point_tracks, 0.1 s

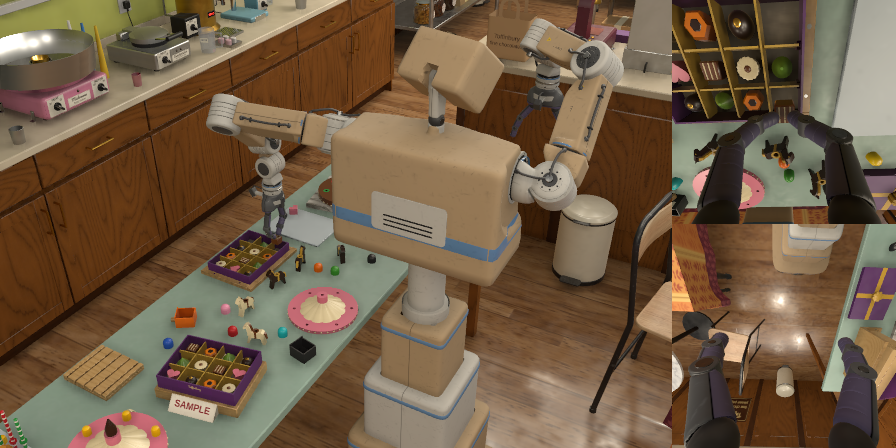R 548 -233 1969, 3 85 53, -85 -26 45, 126, tips 0 -74 146, 0 74 147. L -184 28 2239, 3 85 53, 52 -47 72, 9, tips 0 12 146, 0 -13 146. Base. Camera 1298, -3 -84 -54
0: (544.5, 94.5, 1.905)
1: (566.0, 142.1, 1.936)
2: (512.7, 131.0, 2.002)
3: (0.000, -0.074, 0.146)
4: (0.000, 0.074, 0.147)
10: (271.9, 198.3, 2.175)
11: (277.5, 230.0, 2.249)
12: (272.1, 234.5, 2.229)
13: (0.000, 0.012, 0.146)
14: (0.000, -0.013, 0.146)
base: (0.000, 0.000, 0.000)

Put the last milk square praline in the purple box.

0: (544.7, 94.6, 1.904)
1: (566.1, 142.2, 1.936)
2: (512.8, 131.0, 2.001)
10: (271.9, 199.7, 2.177)
11: (276.7, 232.0, 2.248)
12: (272.9, 235.1, 2.234)
13: (0.000, 0.007, 0.144)
14: (0.000, -0.006, 0.144)
